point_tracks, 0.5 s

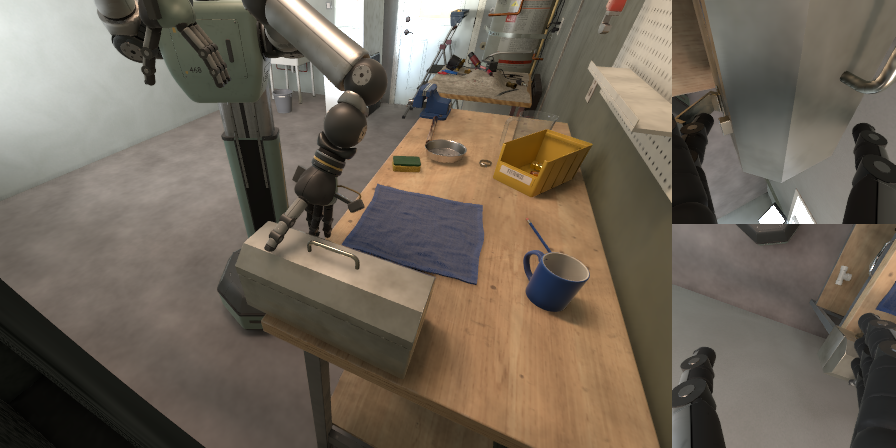R -304 -298 615, 1 78 62, 100 0 -1, 126, tips 0 -75 145, 23 74 147, 0 74 147, -23 74 147. L -82 27 604, -42 87 27, -40 8 -91, 126, tips 0 75 145, 23 -101 131, 0 -74 147, -23 -101 131. Camera 527, -1 -78 -62
0: (163.4, 2.2, 0.541)
1: (148.9, 75.8, 0.616)
2: (220.7, 75.2, 0.614)
3: (0.000, -0.075, 0.145)
4: (0.023, 0.074, 0.147)
5: (0.000, 0.074, 0.147)
6: (-0.023, 0.074, 0.147)
10: (318.5, 182.1, 0.572)
11: (272.0, 241.9, 0.537)
12: (311.3, 232.6, 0.670)
13: (0.000, 0.075, 0.145)
14: (0.023, -0.101, 0.131)
15: (0.000, -0.074, 0.147)
16: (-0.023, -0.101, 0.131)

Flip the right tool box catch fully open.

0: (163.7, 2.1, 0.541)
1: (149.3, 75.7, 0.617)
2: (221.0, 75.0, 0.615)
10: (329.7, 187.2, 0.612)
11: (280.9, 235.4, 0.558)
12: (314.2, 238.9, 0.694)
13: (0.000, 0.075, 0.146)
14: (0.023, -0.103, 0.128)
15: (0.000, -0.074, 0.146)
16: (-0.023, -0.103, 0.128)
